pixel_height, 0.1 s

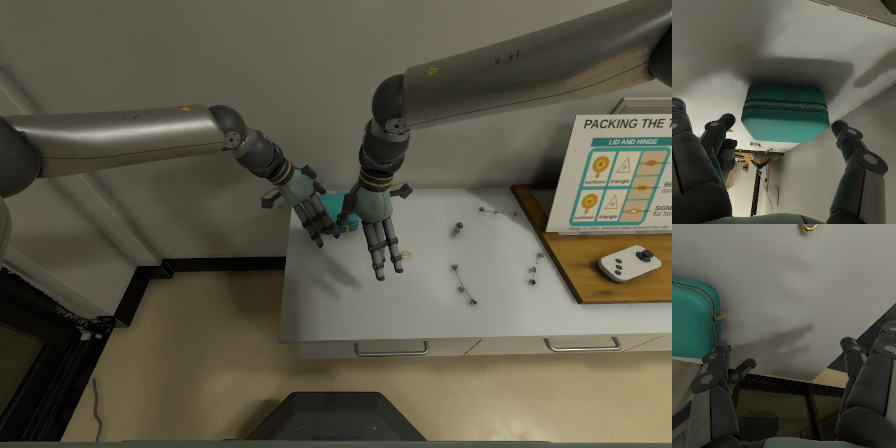R 49 498 365, -14 97 -18, 51 -9 -86, 126, tips 0 -76 145, 23 103 129, 0 74 147, -23 102 129. L -28 530 491, 57 82 10, -16 -1 99, 114, tips 0 67 145, 23 -103 129, 0 -65 147, -23 -103 129. Base. Head 0 50. Camera 579, 0 77 64, 100 0 0

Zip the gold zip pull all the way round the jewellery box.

R358241081t500501500i500500501m500500500r500500501 L325208046500500500501t500501500m500500500r500500500 B500500500 E499500
